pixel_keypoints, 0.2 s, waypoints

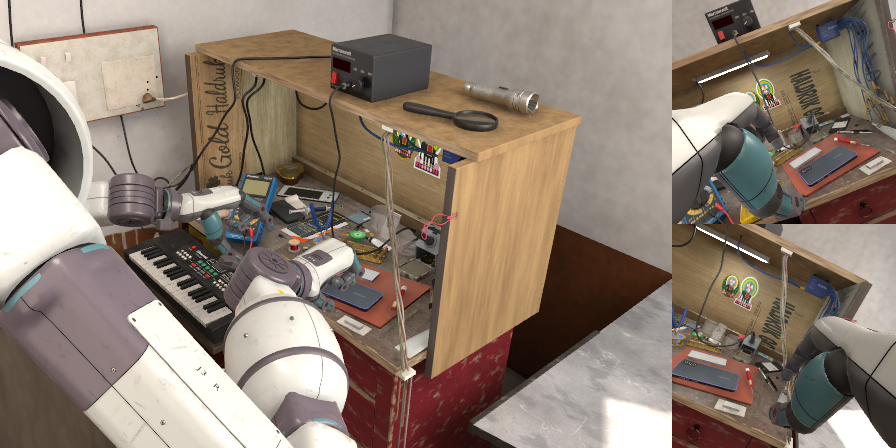R 4 117 1184, 23 55 80, 66 -69 28, 20, tips 21 30 154, 23 86 155, 9 55 92. L -170 32 1354, 52 68 51, -66 70 -27, 46, tips 21 -12 154, 21 -103 155, 8 -54 93. Base. Camera 1592, 3 -88 -47

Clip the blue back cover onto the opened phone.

done
